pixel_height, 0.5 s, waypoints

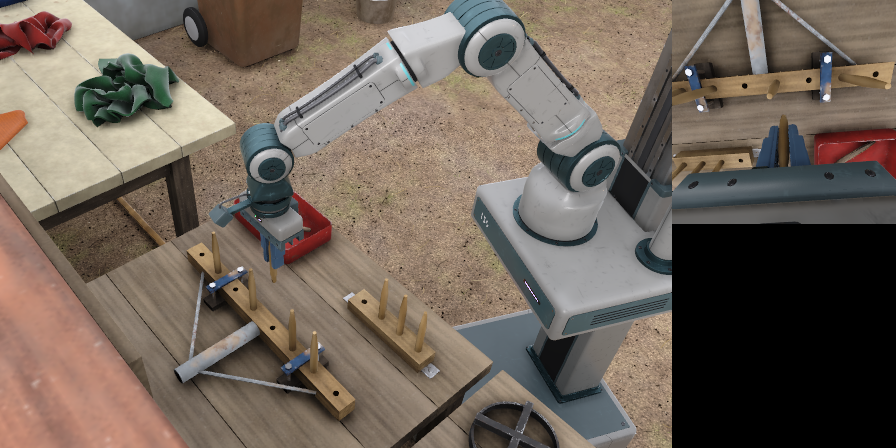R -76 835 779, 2 100 0, -65 1 76, 11. Camera 963, 3 69 72, 100 -4 0

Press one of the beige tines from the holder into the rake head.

R233261113500500501489
